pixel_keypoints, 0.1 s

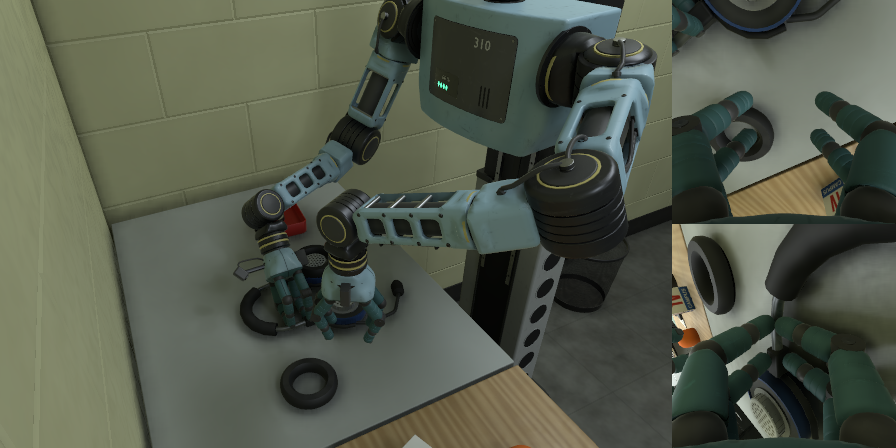R -72 178 967, 32 93 -15, -28 24 93, 0, tips 19 -15 131, 19 1 128, -19 6 130, -19 -19 131. L 23 173 857, 4 82 57, 99 5 -13, 49, tips 18 33 131, 19 -33 130, -19 -33 131, -19 32 131. Base. Camera 705, -3 -83 -56

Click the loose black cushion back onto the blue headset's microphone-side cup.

R443552501463640502461641502t500505499i500499500m500494498r500509498 L481597461508678470463683456t500500500i500500501m500500500r500500500 B500500500
